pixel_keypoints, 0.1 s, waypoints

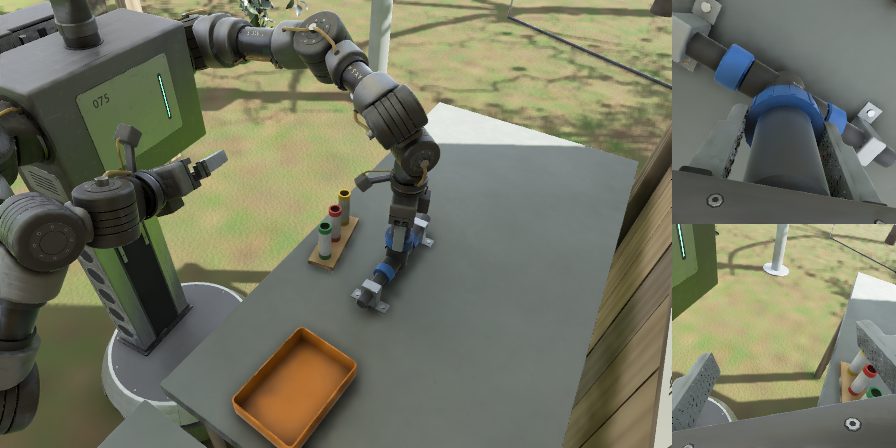R -246 -97 767, 23 -40 89, 92 -21 -33, 110. L 131 20 924, -1 73 69, 24 -67 71, 56. Base. Camera 1602, 1 -73 -69

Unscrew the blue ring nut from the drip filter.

R313448501 L570444499563491505562536493 B500500500
